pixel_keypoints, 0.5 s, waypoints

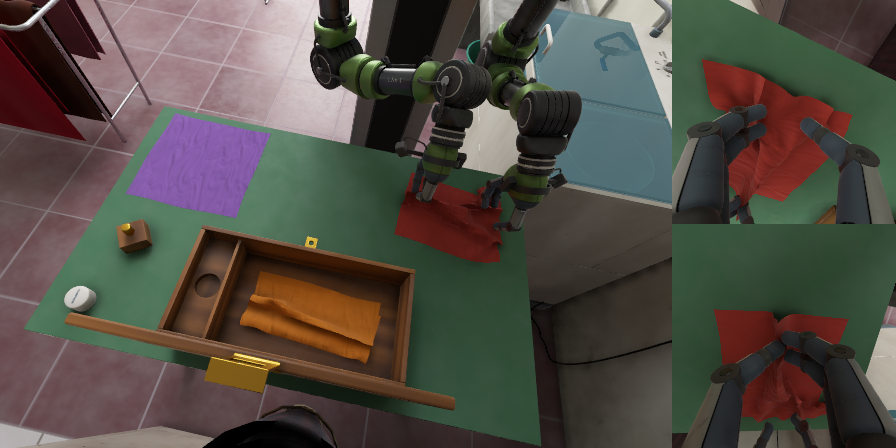R 186 -70 739, -8 47 88, 16 -86 48, 0, tips 0 -8 145, 12 6 145, -12 6 145. L 347 -22 735, -8 46 88, 9 88 -46, 37, tips 0 27 145, 12 -27 146, -12 -27 146. Base. Camera 651, 8 -47 -88

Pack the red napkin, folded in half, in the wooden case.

R602398500t500502499i500499500m500499500 L680448533656511527647474530t500502500i500498500m500499500 B500500500
